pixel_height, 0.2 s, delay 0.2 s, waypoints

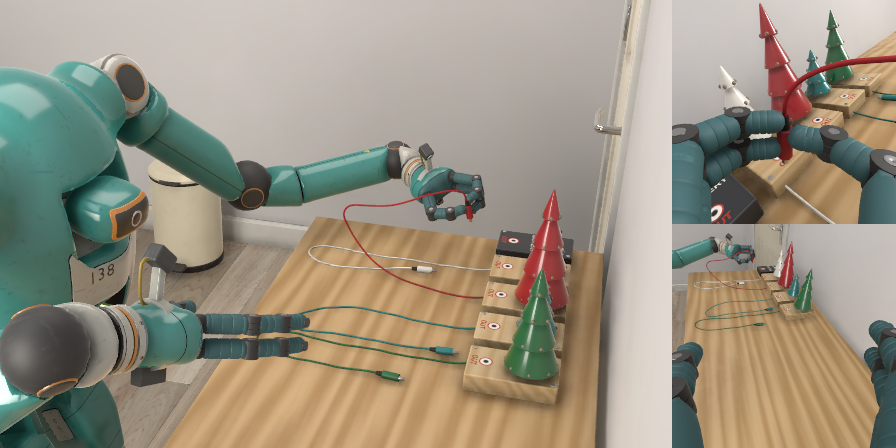R -95 522 815, 58 35 73, 81 -17 -57, 126, tips 0 -75 146, 12 74 147, -12 74 147. L 243 729 1507, 50 3 -86, -82 32 -47, 3, tips 0 11 129, 12 -8 129, -12 -9 131. Base. Camera 846, 0 45 89, 100 -1 0

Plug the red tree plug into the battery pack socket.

R236320324500500500500 L473204119490485505498t500480485i500514491m500519488 B500500500
